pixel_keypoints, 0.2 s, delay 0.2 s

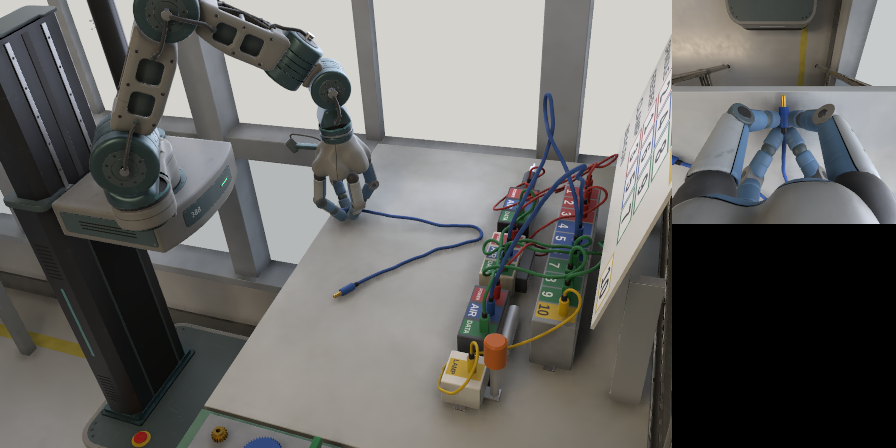R 27 -27 1311, 15 81 57, 91 -34 23, 11, tips 0 -18 156, 18 0 157, 0 13 154, -12 0 154. Base. Camera 1634, -12 -80 -59

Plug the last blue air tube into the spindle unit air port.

R504396501501484499525471502t500493502i507500501m500513504r486500503 B500500500
